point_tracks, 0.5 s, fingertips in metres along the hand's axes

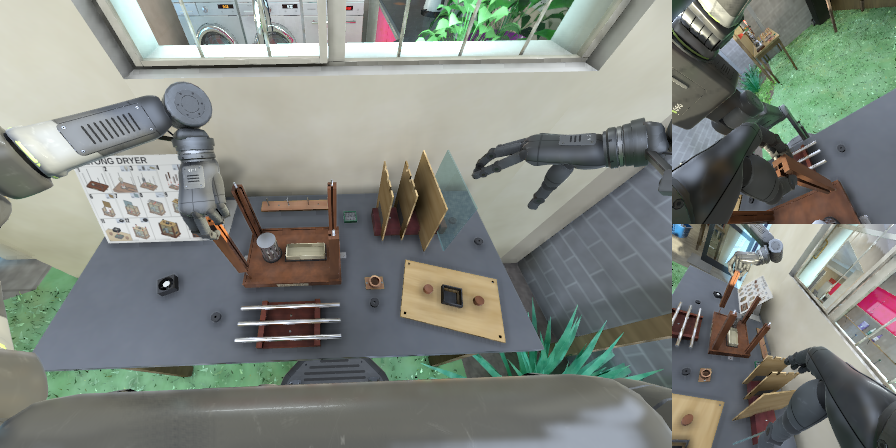R 331 -70 468, -17 48 86, -82 -55 14, 96, tips 15 -12 123, 21 106 124, 4 106 125, -13 107 122, -28 104 102. L -258 4 503, 0 61 80, -13 -79 60, 17, tips 16 -30 124, 24 -62 126, 6 -62 125, -10 -43 56, -22 -41 51. Base. Head -2 54. Camera 712, 0 -59 -81
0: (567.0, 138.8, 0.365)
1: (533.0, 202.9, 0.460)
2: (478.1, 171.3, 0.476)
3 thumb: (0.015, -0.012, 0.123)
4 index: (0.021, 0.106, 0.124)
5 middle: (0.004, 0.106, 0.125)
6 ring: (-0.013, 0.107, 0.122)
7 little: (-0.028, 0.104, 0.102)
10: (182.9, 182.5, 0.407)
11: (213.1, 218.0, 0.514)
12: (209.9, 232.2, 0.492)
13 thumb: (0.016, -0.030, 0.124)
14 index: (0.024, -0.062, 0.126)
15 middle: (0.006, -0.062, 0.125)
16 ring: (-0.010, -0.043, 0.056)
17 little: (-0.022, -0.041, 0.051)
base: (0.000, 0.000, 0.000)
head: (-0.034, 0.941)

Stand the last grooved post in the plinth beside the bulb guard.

0: (567.2, 138.7, 0.364)
1: (533.2, 202.9, 0.459)
2: (478.2, 171.2, 0.476)
10: (195.0, 203.6, 0.447)
11: (222.3, 233.4, 0.551)
12: (220.3, 241.8, 0.538)
13 thumb: (0.019, -0.063, 0.110)
14 index: (0.021, -0.043, 0.118)
15 middle: (0.005, -0.047, 0.117)
16 ring: (-0.010, -0.043, 0.055)
17 little: (-0.021, -0.041, 0.051)
head: (-0.035, 0.941)
